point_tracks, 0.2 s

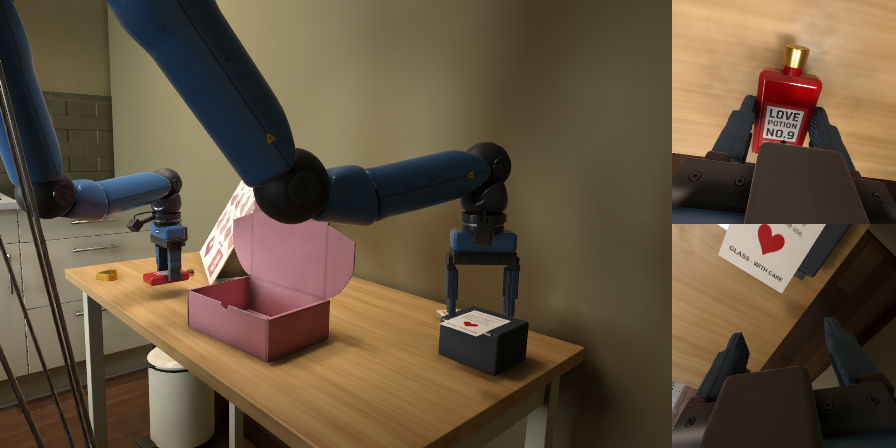R 231 132 812, 0 99 13, 100 1 -8, 80. L -417 121 1262, -2 98 17, 67 14 -73, 56. Base. Camera 390, 3 -99 -16
0: (481.8, 231.6, 0.796)
1: (447.4, 304.9, 0.815)
2: (510.7, 306.3, 0.808)
10: (166.1, 224.3, 1.241)
11: (174.5, 275.0, 1.235)
12: (161.5, 268.5, 1.290)
base: (0.000, 0.000, 0.000)

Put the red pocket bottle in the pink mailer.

0: (481.8, 231.7, 0.795)
1: (447.5, 305.0, 0.815)
2: (510.8, 306.3, 0.808)
10: (165.7, 219.2, 1.239)
11: (173.8, 269.8, 1.233)
12: (161.3, 263.8, 1.286)
